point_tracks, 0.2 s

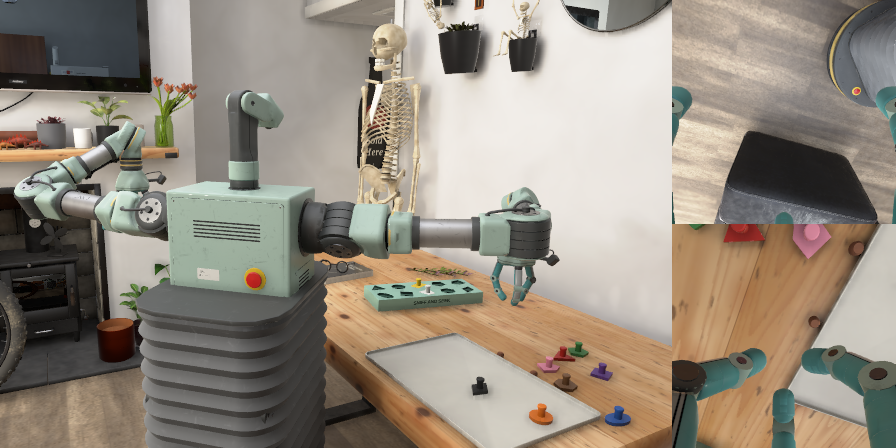R 452 187 1369, -1 98 21, -93 6 -36, 32, tips 0 -24 146, 21 12 146, -21 12 147. L -579 -7 1541, -2 98 20, 97 7 -25, 142, tips 0 82 147, 71 -41 147, -71 -41 147. Base. Camera 609, 2 -98 -21
0: (515.8, 250.7, 1.344)
1: (519.9, 295.0, 1.379)
2: (503.5, 297.2, 1.360)
3: (0.000, -0.024, 0.146)
4: (0.021, 0.012, 0.146)
5: (-0.021, 0.012, 0.147)
10: (131.3, 179.0, 1.516)
11: (158.8, 222.5, 1.521)
12: (109.4, 218.6, 1.560)
13: (0.000, 0.082, 0.147)
14: (0.071, -0.041, 0.147)
15: (-0.071, -0.041, 0.147)
base: (0.000, 0.000, 0.000)

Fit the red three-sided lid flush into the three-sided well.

0: (520.2, 252.9, 1.342)
1: (524.3, 297.1, 1.377)
2: (507.9, 299.5, 1.358)
10: (131.3, 178.9, 1.515)
11: (158.8, 222.5, 1.520)
12: (109.4, 218.6, 1.560)
